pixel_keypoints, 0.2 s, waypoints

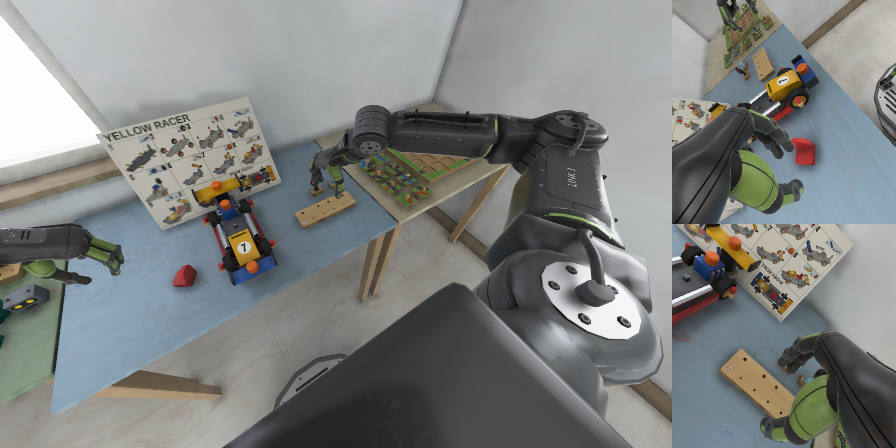R -21 -100 598, -2 62 78, -68 -58 45, 60, tips 15 9 124, 24 84 126, 7 85 126, -10 40 66, -22 39 60. L -468 96 446, -1 62 78, -84 42 -35, 33, tips 16 -23 124, 24 -70 126, 6 -71 125, -10 -41 66, -21 -39 59. Base. Camera 588, 0 -62 -78

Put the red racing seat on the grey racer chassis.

R491382498t500500500i500501500m500500500r500500500l500500500 L237511576275567569300556552t500493499i499504499m500503499r500500499l501500499 B500500500
